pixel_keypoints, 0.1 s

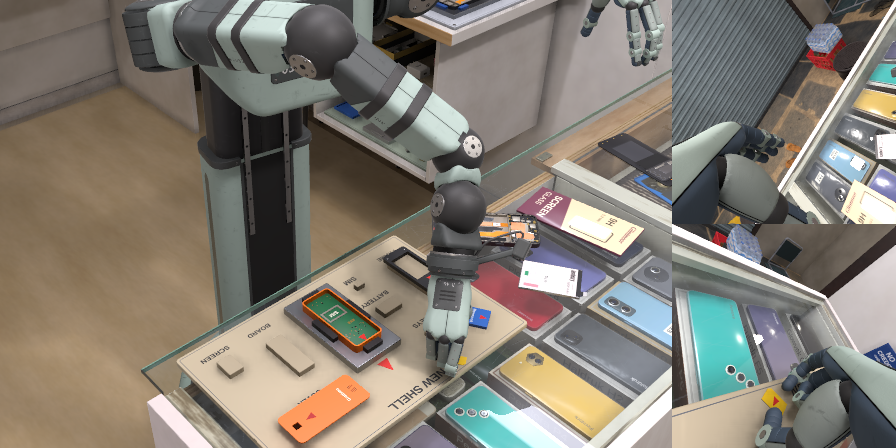R 153 179 1105, 7 81 58, -26 58 -77, 12, tips 14 22 90, 14 57 92, 5 36 62, -8 34 55. L 372 -243 1147, 0 80 61, -50 -53 69, 81, tips 13 10 103, 18 -89 104, 3 -89 105, -11 -90 102. Base. Camera 818, 0 -80 -61

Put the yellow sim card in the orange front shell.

R617600502617695500614716503t500500500i500500500m500500500r500500500 L792119500 B500500500
